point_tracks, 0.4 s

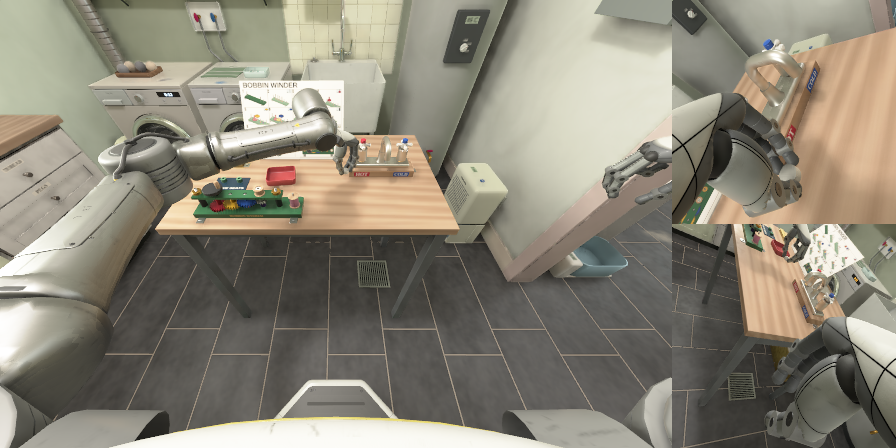R 614 -63 469, 0 67 75, -82 -42 38, 29, tips 15 28 134, 25 73 135, 7 73 135, -11 43 71. L 30 -178 720, 0 66 75, -71 53 -46, 14, tips 16 -35 134, 26 -64 135, 6 -65 135, -11 -44 63. Base. Head 0 48. Camera 512, 0 -67 -75
0: (697.4, 138.8, 0.379)
1: (644.2, 197.6, 0.459)
2: (613.2, 188.8, 0.478)
3: (0.015, 0.028, 0.134)
4: (0.025, 0.073, 0.135)
5: (0.007, 0.073, 0.135)
6: (-0.011, 0.043, 0.071)
10: (345.6, 131.6, 0.630)
11: (340.7, 169.9, 0.712)
12: (348.0, 165.4, 0.728)
13: (0.016, -0.035, 0.134)
14: (0.026, -0.064, 0.135)
15: (0.006, -0.065, 0.135)
16: (-0.011, -0.044, 0.063)
base: (0.000, 0.000, 0.000)
head: (-0.001, 0.838)

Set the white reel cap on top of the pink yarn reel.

0: (697.1, 138.7, 0.379)
1: (644.0, 197.4, 0.459)
2: (613.0, 188.7, 0.478)
3: (0.014, 0.027, 0.134)
5: (0.007, 0.074, 0.135)
6: (-0.011, 0.044, 0.071)
10: (313.8, 136.8, 0.592)
11: (314.4, 175.8, 0.677)
12: (319.1, 172.9, 0.686)
13: (0.017, -0.046, 0.131)
14: (0.025, -0.059, 0.133)
15: (0.006, -0.060, 0.133)
16: (-0.011, -0.046, 0.060)
head: (-0.002, 0.838)
